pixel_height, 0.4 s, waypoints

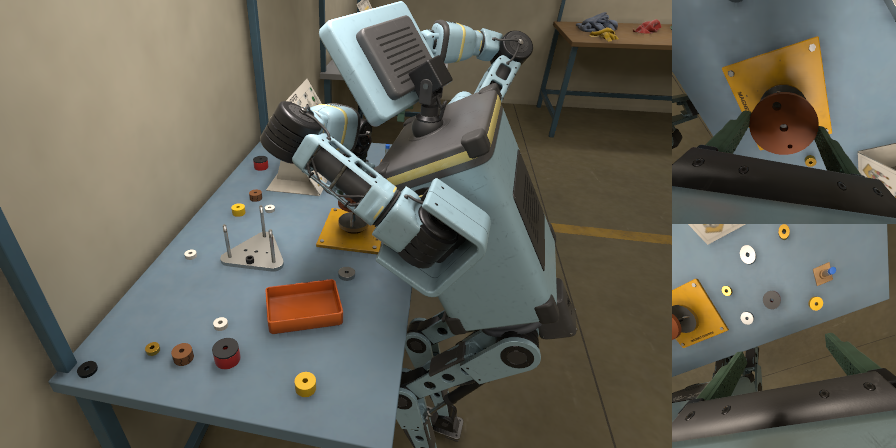R 214 508 1393, 0 100 0, 35 0 94, 110. L 42 665 1114, 0 100 0, -75 0 66, 88. Base. Camera 774, -1 56 83, 100 1 0

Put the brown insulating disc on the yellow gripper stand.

R405110267 L353202097500500500490 B500500500
